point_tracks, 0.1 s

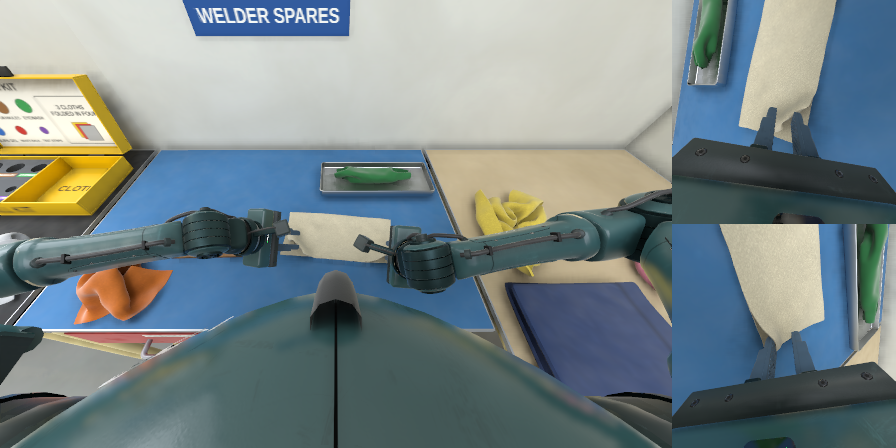R 127 63 519, 0 3 100, 8 -100 3, 22. L -101 37 530, 47 10 88, -7 99 -7, 22. Base. Head 0 52. Camera 1278, 0 -62 -78
0: (406.2, 256.3, 0.399)
1: (389.1, 259.2, 0.518)
2: (390.4, 240.9, 0.519)
10: (251.9, 236.3, 0.424)
11: (291.6, 247.6, 0.528)
12: (293.1, 229.9, 0.531)
base: (0.000, 0.000, 0.000)
head: (0.000, 0.899)

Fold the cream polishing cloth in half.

0: (410.9, 252.5, 0.389)
1: (392.4, 262.4, 0.505)
2: (393.2, 243.7, 0.510)
10: (245.3, 234.4, 0.409)
11: (285.9, 249.5, 0.512)
12: (287.9, 231.4, 0.518)
